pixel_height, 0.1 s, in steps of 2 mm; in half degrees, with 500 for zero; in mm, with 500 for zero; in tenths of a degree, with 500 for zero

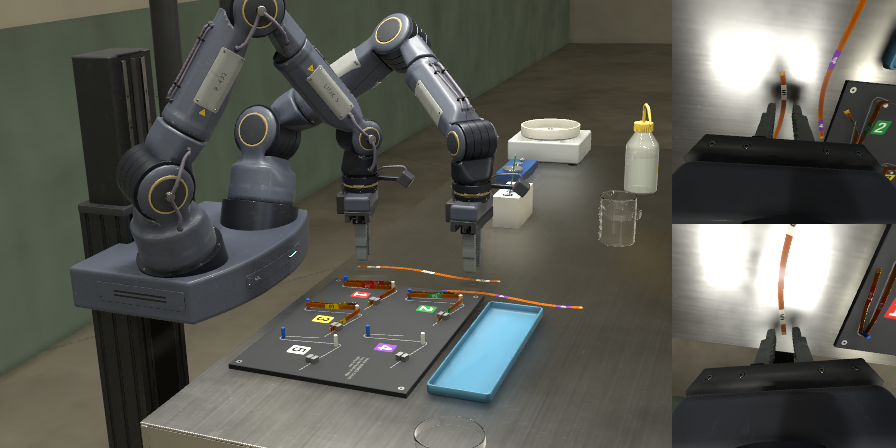R 26 572 1682, 0 100 0, -18 0 -98, 23. L 220 571 1589, 0 100 -1, -41 -1 -91, 23. Base. Camera 1454, -1 29 96, 100 4 0

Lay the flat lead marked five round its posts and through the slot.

R357256435 L468268435501501500500 B500500500
